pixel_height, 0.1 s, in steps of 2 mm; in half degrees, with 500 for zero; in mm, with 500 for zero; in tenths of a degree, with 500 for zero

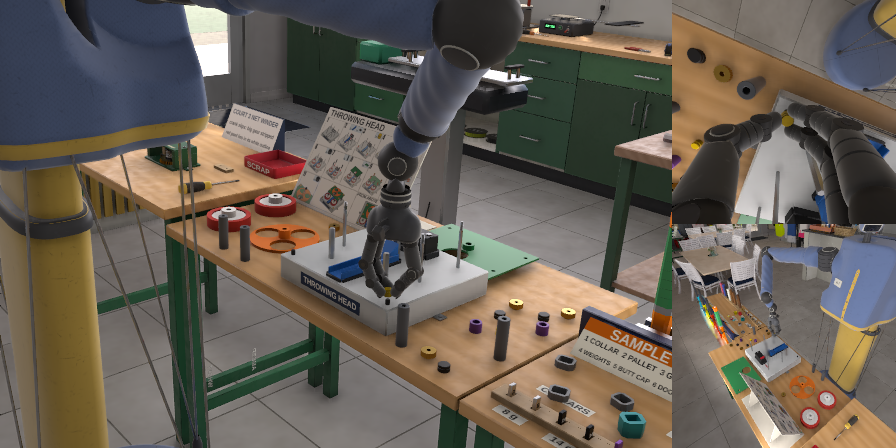R 130 686 1423, 0 100 0, -85 0 52, 4, tips 0 -14 176, 15 14 178, -15 11 177. Base. Camera 1548, 1 36 93, 100 -3 0

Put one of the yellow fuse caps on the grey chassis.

R389287429500500500496t500507497i500492497m500496499 B500500500
